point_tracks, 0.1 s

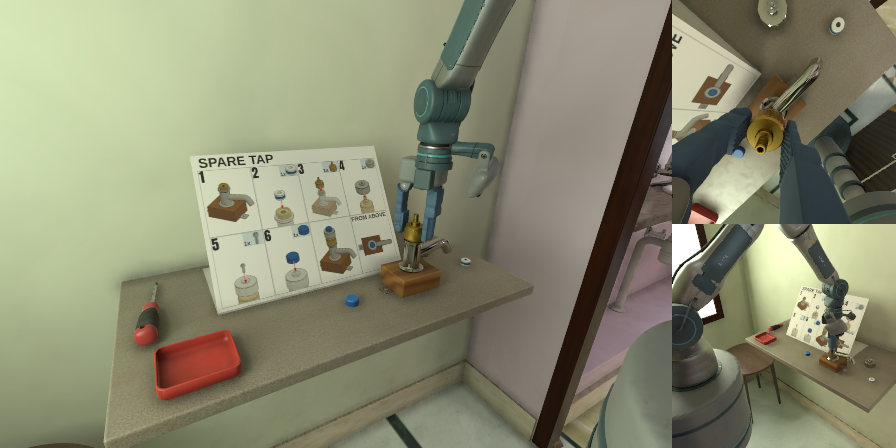R 177 19 684, -3 94 35, 79 23 -56, 41. Base. Camera 381, 2 -93 -36
0: (430.9, 173.5, 0.643)
1: (409.4, 228.9, 0.701)
2: (437.9, 236.4, 0.667)
base: (0.000, 0.000, 0.000)

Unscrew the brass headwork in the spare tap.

0: (431.1, 173.4, 0.646)
1: (411.2, 229.7, 0.698)
2: (436.8, 234.5, 0.678)
